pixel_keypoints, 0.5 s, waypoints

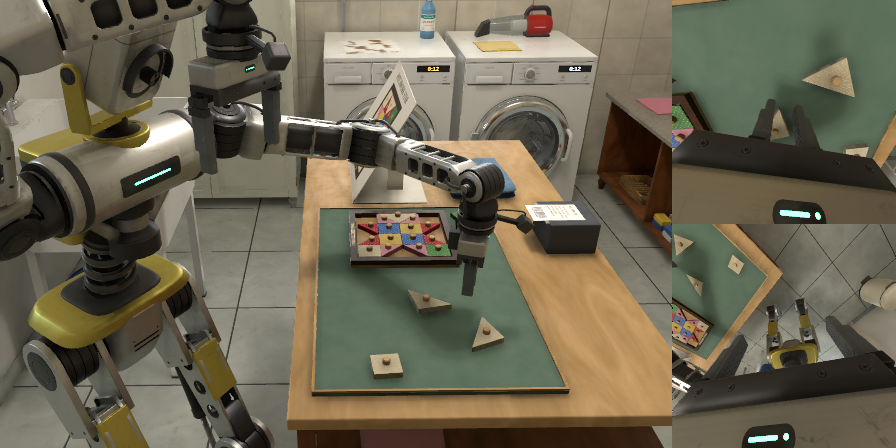R -121 -98 823, 1 88 48, -56 40 -72, 110. L 249 113 1198, 0 88 48, -30 46 -84, 25. Base. Camera 743, -1 -88 -48

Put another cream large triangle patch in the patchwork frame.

R398246500437363500370410500 L658549445647645447652624448 B500500500
